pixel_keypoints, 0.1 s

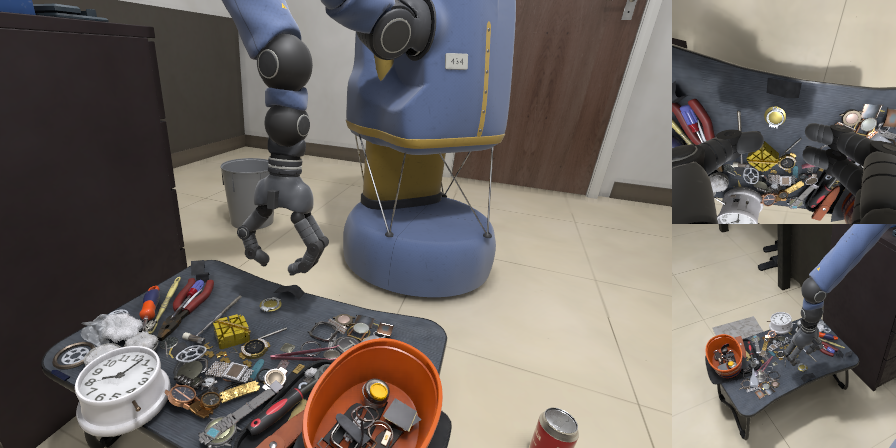R -107 81 721, -9 96 26, 95 16 -28, 47, tips 0 -36 160, 15 34 161, -15 34 161. Camera 717, 3 -91 -40

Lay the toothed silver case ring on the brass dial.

R457446529433532514466544513t500499500i500502500m500502500
